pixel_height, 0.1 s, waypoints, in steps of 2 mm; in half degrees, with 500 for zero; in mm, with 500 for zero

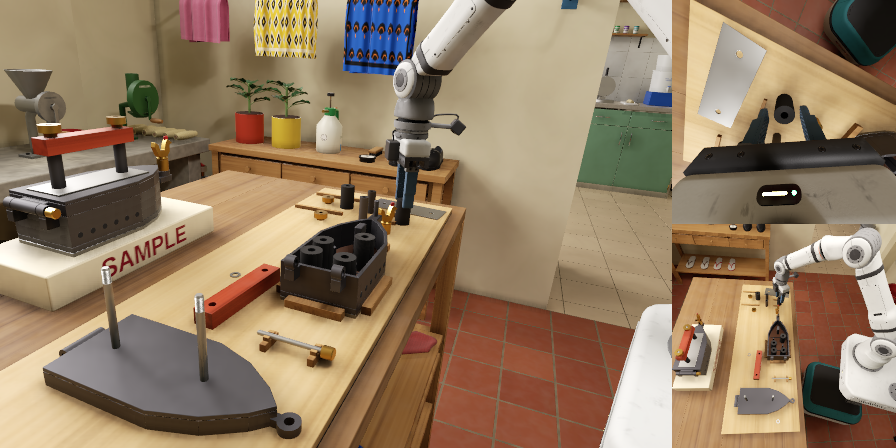R 149 254 863, 0 100 0, 12 0 -99, 44. Camera 1139, 2 34 94, 100 -5 0

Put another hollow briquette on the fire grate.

R404197443500499500482
